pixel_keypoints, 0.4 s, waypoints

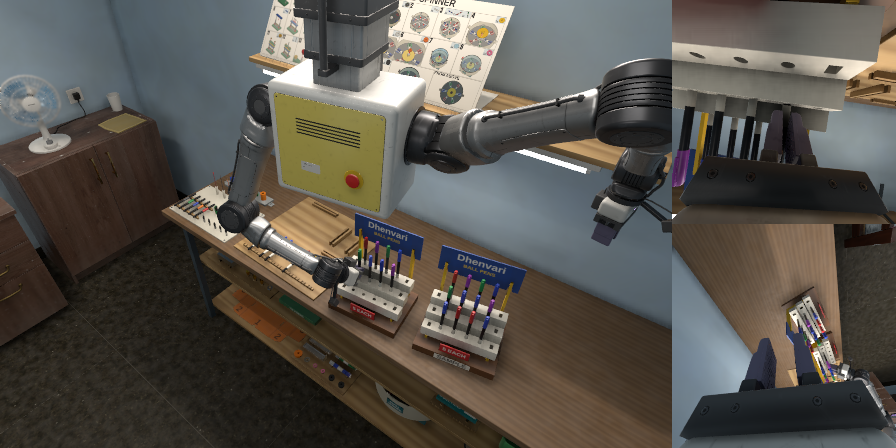R 607 23 974, 1 77 63, -74 43 -52, 24. L 72 159 1444, 57 7 82, -72 -43 54, 8. Base. Camera 1171, -1 -78 -63

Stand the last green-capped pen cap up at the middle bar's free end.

R788449500 L500573503515566505526576500
